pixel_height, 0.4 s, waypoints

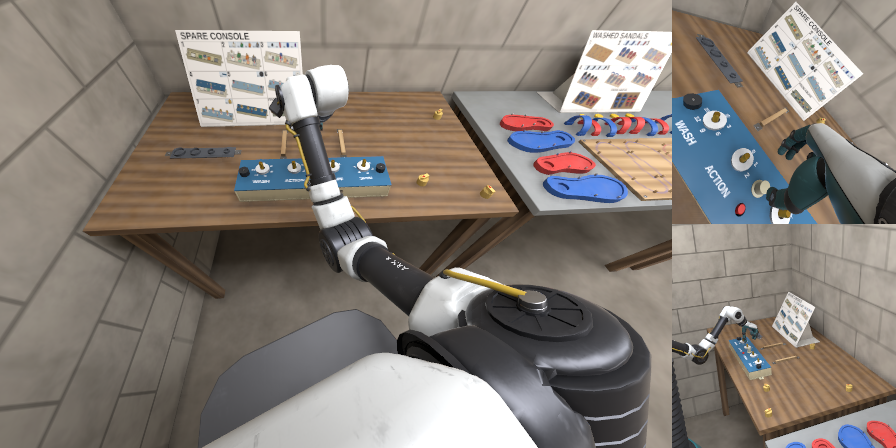R -66 416 550, 1 100 -1, -42 1 91, 48, tips 15 14 125, 24 76 125, 6 77 125, -10 40 66, -22 39 59. Base. Head -25 52. Camera 554, 3 83 55, 100 -4 0

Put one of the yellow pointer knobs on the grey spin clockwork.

R308144138500500500496t500504500i500500500m500500500r500500501l501500500 B497465432 E501500
